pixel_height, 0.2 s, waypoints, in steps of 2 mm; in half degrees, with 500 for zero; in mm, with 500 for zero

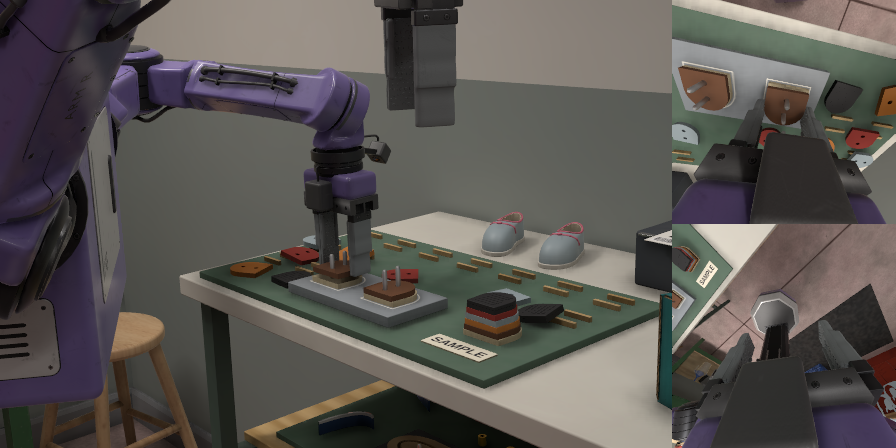R 61 96 768, 0 100 0, 15 0 -99, 94. L -4 362 1247, 2 100 1, -64 1 77, 53. Camera 1274, -1 24 97, 100 4 0

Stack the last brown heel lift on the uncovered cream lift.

R418101589 L344264453500500500490
